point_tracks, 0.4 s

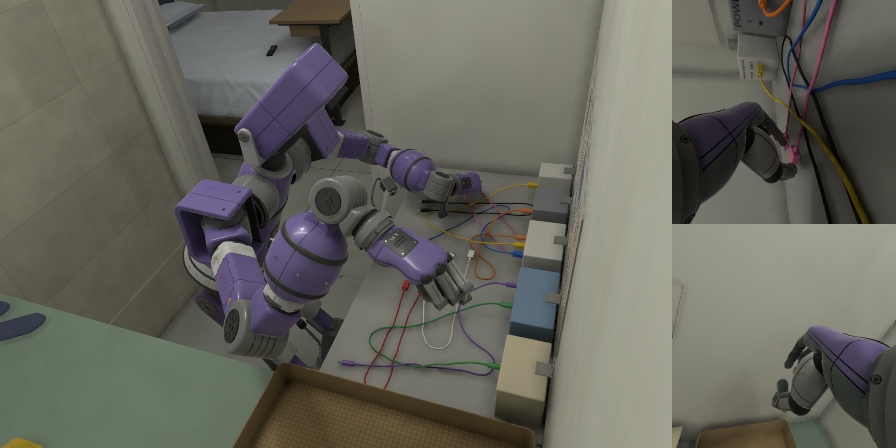R 167 112 737, 53 78 34, 48 6 -88, 10, tips 17 29 107, 18 65 108, 7 43 74, -10 41 66. L 408 -108 1636, 8 2 100, -98 19 8, 18, tips 15 -24 124, 16 -70 126, 6 -44 74, -10 -40 66. Base. Camera 1015, -15 -77 -62
0: (411.8, 236.5, 0.697)
1: (444.7, 299.5, 0.750)
2: (458.9, 303.5, 0.724)
3: (0.017, 0.029, 0.107)
4: (0.018, 0.065, 0.108)
5: (0.007, 0.043, 0.074)
6: (-0.010, 0.041, 0.066)
10: (470.3, 185.5, 1.517)
11: (457.5, 190.1, 1.638)
12: (469.5, 187.8, 1.635)
13: (0.015, -0.024, 0.124)
14: (0.016, -0.070, 0.126)
15: (0.006, -0.044, 0.074)
16: (-0.010, -0.040, 0.066)
base: (0.000, 0.000, 0.000)

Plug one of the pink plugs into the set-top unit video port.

0: (411.9, 236.3, 0.697)
1: (444.8, 299.3, 0.750)
2: (459.1, 303.3, 0.724)
3: (0.017, 0.028, 0.106)
4: (0.017, 0.065, 0.108)
5: (0.007, 0.043, 0.075)
6: (-0.010, 0.041, 0.065)
10: (470.3, 188.8, 1.525)
11: (457.7, 193.1, 1.646)
12: (469.5, 190.8, 1.643)
13: (0.015, -0.025, 0.124)
14: (0.015, -0.068, 0.126)
